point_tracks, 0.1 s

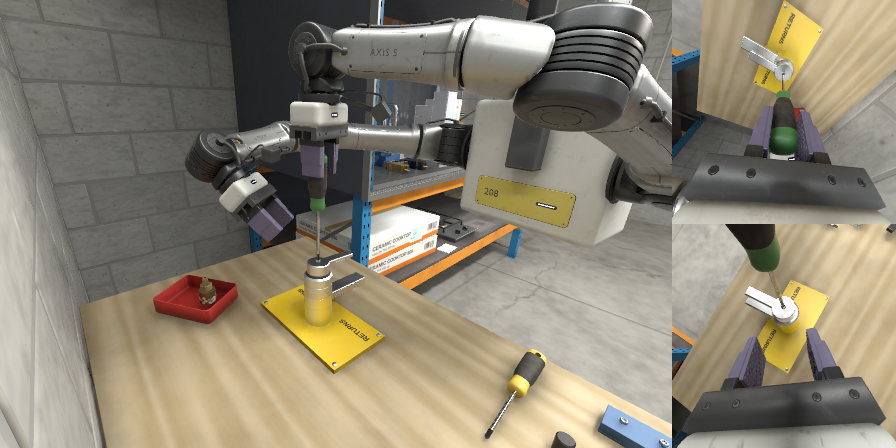R -111 2 599, 68 72 12, -20 35 -92, 52. L -28 -96 541, -3 93 36, -52 29 -80, 28. Base. Camera 426, 2 -93 -36
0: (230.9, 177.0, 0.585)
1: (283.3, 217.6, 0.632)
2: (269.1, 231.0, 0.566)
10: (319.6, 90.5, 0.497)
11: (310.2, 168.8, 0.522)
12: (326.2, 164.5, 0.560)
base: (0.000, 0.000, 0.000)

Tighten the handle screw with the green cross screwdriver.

0: (230.9, 176.8, 0.584)
1: (283.4, 217.3, 0.632)
2: (269.1, 230.8, 0.566)
10: (318.7, 91.8, 0.496)
11: (312.1, 168.3, 0.536)
12: (322.7, 167.4, 0.545)
